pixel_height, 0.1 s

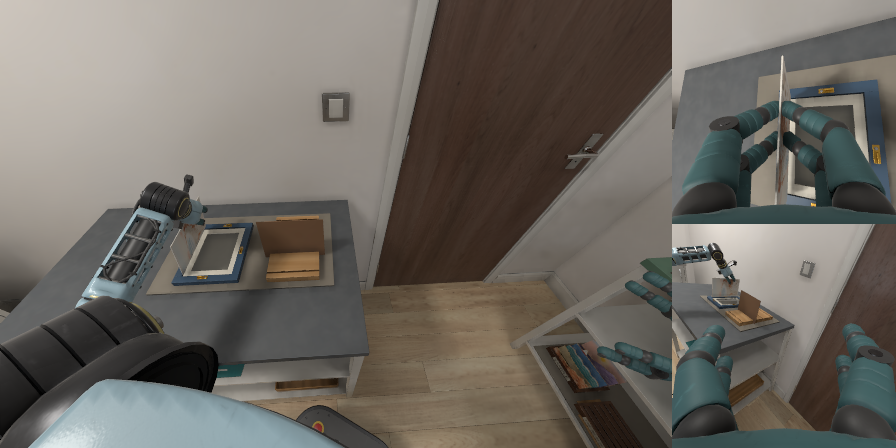R 446 345 139, -69 7 72, 69 -25 68, 112, tips 19 -66 131, 19 66 131, -19 66 131, -19 -66 131. L -433 480 502, -33 74 59, 93 36 7, 0, tips 19 3 130, 19 -8 130, -19 -7 131, -19 4 130. Base. Head 26 46. Camera 642, 0 72 70, 100 0 0

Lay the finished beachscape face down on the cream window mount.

R633316297500500500500 L192216156499497503500t500481488i500526483m500529480r500474482
